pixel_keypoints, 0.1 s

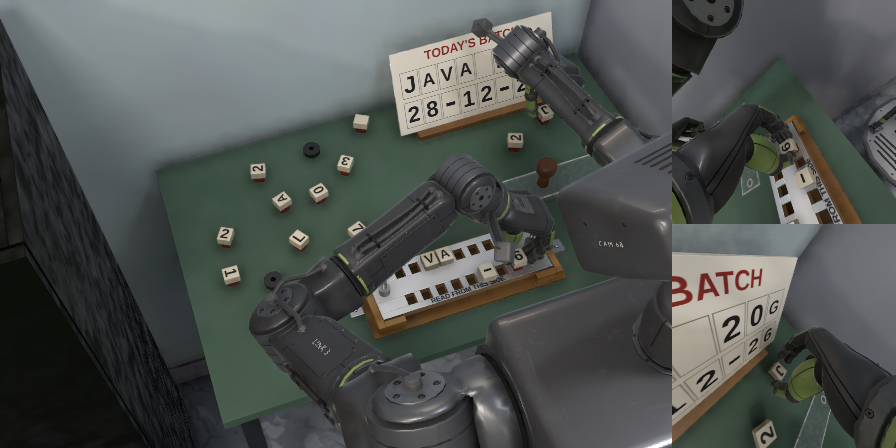R 366 -209 1468, 7 59 80, 79 -53 32, 35, tips 14 22 124, 24 72 126, 6 72 126, -10 40 66, -21 39 60. L 279 47 1271, 2 58 81, -96 24 -14, 18, tips 15 -30 124, 24 -63 125, 6 -63 125, -10 -43 56, -22 -42 51. Base. Camera 1130, -5 -58 -81

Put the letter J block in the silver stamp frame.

R714248503696333504714316502t501505500i500494500m500494500r500500500l500500500 L693481506674552506688547505t501490497i499505498m500506498r500501500l500500500 B500500500
